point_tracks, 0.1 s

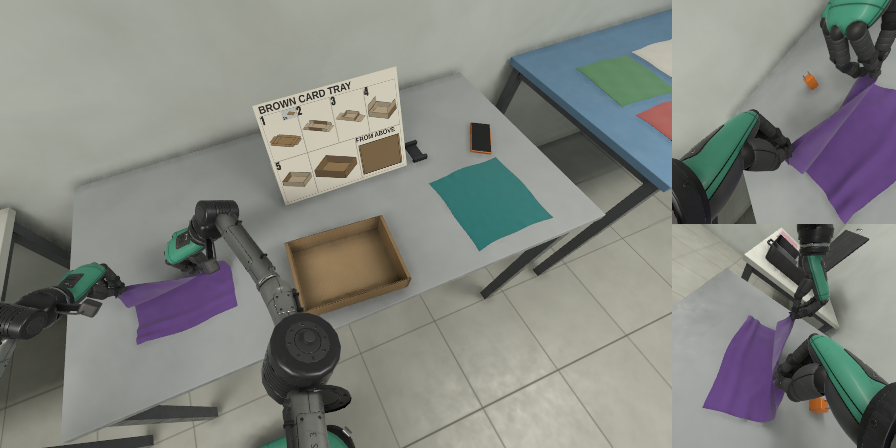R -338 108 751, -4 53 85, -98 14 -14, 0, tips 13 38 124, 21 45 124, 3 48 126, -13 47 122, -27 49 109. L -511 155 730, 4 46 88, 7 88 -47, 0, tips 15 -46 124, 22 -51 126, 4 -48 125, -13 -47 121, -28 -49 109. Base. Camera 1601, -4 -51 -86
0: (174.8, 244.5, 0.649)
1: (198.7, 267.3, 0.752)
2: (190.1, 268.6, 0.749)
3: (0.013, 0.038, 0.124)
4: (0.021, 0.045, 0.124)
5: (0.003, 0.048, 0.126)
6: (-0.013, 0.047, 0.122)
7: (-0.027, 0.049, 0.109)
10: (77.4, 272.7, 0.624)
11: (115.7, 293.6, 0.726)
12: (117.9, 285.2, 0.735)
13: (0.015, -0.046, 0.124)
14: (0.022, -0.051, 0.126)
15: (0.004, -0.048, 0.125)
16: (-0.013, -0.047, 0.121)
17: (-0.028, -0.049, 0.109)
base: (0.000, 0.000, 0.000)

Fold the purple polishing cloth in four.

0: (174.9, 246.3, 0.647)
1: (199.1, 268.9, 0.750)
2: (190.2, 270.4, 0.747)
3: (0.022, 0.080, 0.099)
4: (0.017, 0.023, 0.112)
5: (0.006, 0.034, 0.118)
6: (-0.013, 0.048, 0.122)
10: (76.3, 278.9, 0.616)
11: (115.5, 298.0, 0.719)
12: (117.5, 289.4, 0.728)
13: (0.021, -0.086, 0.098)
14: (0.018, -0.025, 0.112)
15: (0.006, -0.035, 0.118)
16: (-0.013, -0.047, 0.122)
